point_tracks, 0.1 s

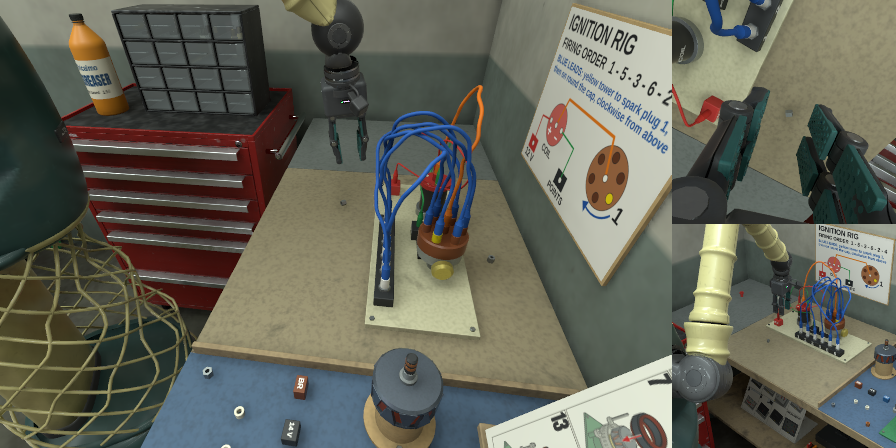R 29 -159 735, 11 71 70, -99 14 2, 36. Base. Camera 520, -1 -79 -61
0: (343.0, 92.6, 0.651)
1: (361.8, 145.7, 0.734)
2: (335.3, 149.5, 0.736)
base: (0.000, 0.000, 0.000)

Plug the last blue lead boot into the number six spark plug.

0: (343.7, 94.5, 0.673)
1: (361.3, 148.2, 0.751)
2: (335.4, 149.4, 0.758)
